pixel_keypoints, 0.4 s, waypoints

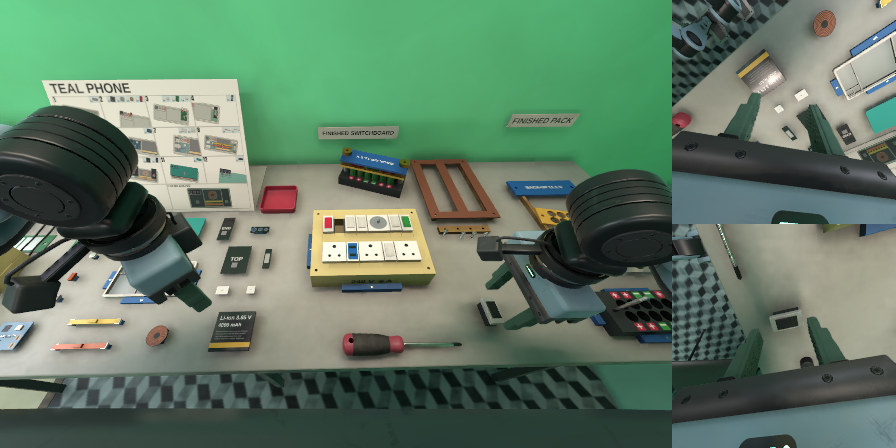R 272 128 387, 0 64 77, -2 -77 64, 55. L -209 90 345, -1 64 77, -68 -57 47, 55. Base. Head 0 50. Camera 447, 0 -64 -77

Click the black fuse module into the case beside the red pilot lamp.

R702576591667659574647594566 L304517501 B500500500 E500500
